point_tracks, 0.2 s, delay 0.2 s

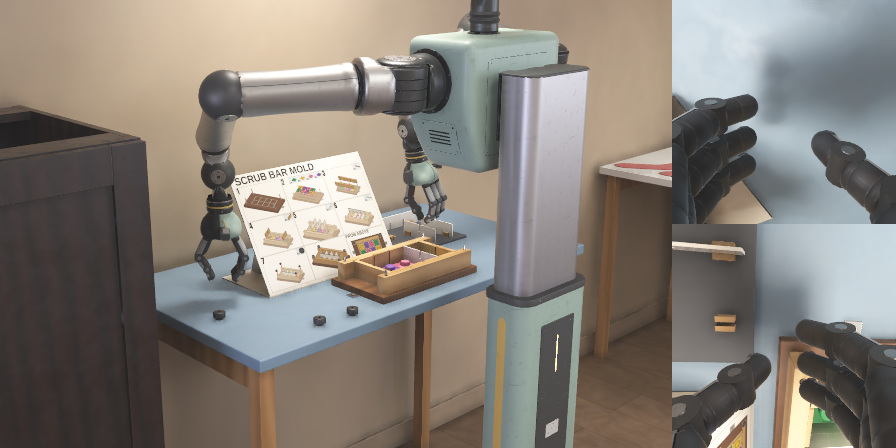R 235 -26 2506, 17 94 29, 76 5 -64, 17, tips 0 -18 145, 23 17 147, 0 17 147, -23 17 146. L -259 111 2193, 1 96 28, -99 6 -16, 36, tips 0 28 145, 23 -26 146, 0 -26 146, -23 -26 146. Base. Camera 1638, -1 -96 -28
0: (418.0, 169.2, 2.472)
1: (419.0, 212.8, 2.518)
2: (430.6, 213.4, 2.494)
3: (0.000, -0.018, 0.145)
4: (0.023, 0.017, 0.147)
5: (0.000, 0.017, 0.147)
6: (-0.023, 0.017, 0.146)
10: (219.6, 221.1, 2.159)
11: (209.8, 272.2, 2.188)
12: (234.4, 270.5, 2.197)
13: (0.000, 0.028, 0.145)
14: (0.023, -0.026, 0.146)
15: (0.000, -0.026, 0.146)
16: (-0.023, -0.026, 0.146)
base: (0.000, 0.000, 0.000)

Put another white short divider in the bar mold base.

0: (428.1, 163.5, 2.530)
1: (428.6, 206.4, 2.575)
2: (432.5, 209.0, 2.539)
6: (-0.023, 0.017, 0.147)
10: (219.8, 221.0, 2.159)
11: (209.9, 272.0, 2.189)
12: (234.7, 270.4, 2.197)
